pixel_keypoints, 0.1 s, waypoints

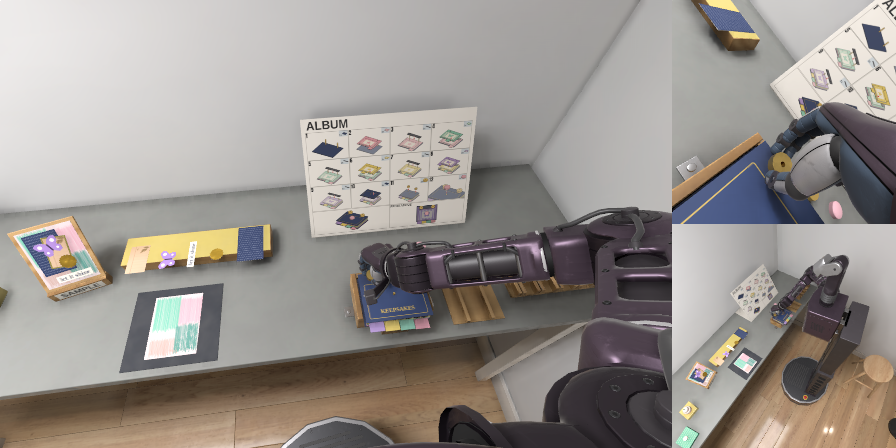R 75 111 716, 0 60 80, -43 -73 54, 17, tips 12 25 104, 20 53 106, 5 56 105, -9 36 47, -18 35 42. Base. Camera 1576, 0 -59 -81

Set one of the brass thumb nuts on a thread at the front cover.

R539531499535582505532569495t502510497i499497499m500494498r500500500l501499501 B500499500
